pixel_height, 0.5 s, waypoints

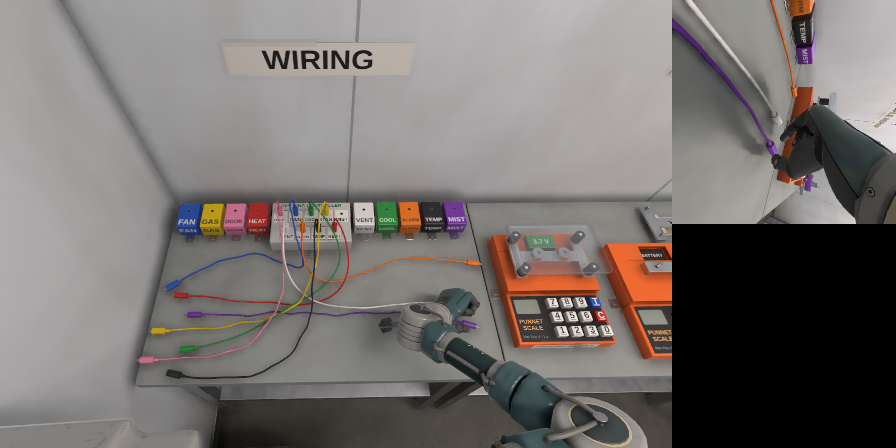R 313 879 306, 68 71 -19, 27 0 96, 13, tips 15 27 124, 15 67 126, 6 43 74, -10 40 66, -22 39 59. Base. Camera 910, 1 84 54, 100 -1 0

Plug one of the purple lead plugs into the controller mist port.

R467323008500501500499t500500499i500500500m500500499r500501499l500500500 B500500500
